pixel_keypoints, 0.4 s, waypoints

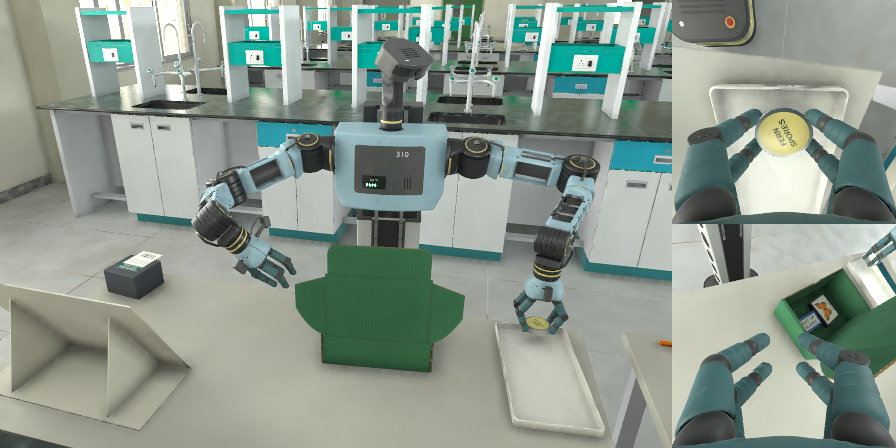R -128 125 1183, 61 60 52, 67 -4 -74, 28, tips 19 -22 131, 19 22 131, -19 22 131, -19 -22 131. L 494 244 1227, 1 92 40, 99 6 -16, 45, tips 19 30 131, 19 -31 131, -19 -31 131, -19 31 131. Base. Camera 771, -1 -92 -40

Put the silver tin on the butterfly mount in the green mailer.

R410535500t500500500i500500500m500500500r500499500 L644566482649632485627630482t500488497i500520495m500520495r500480495 B500500500
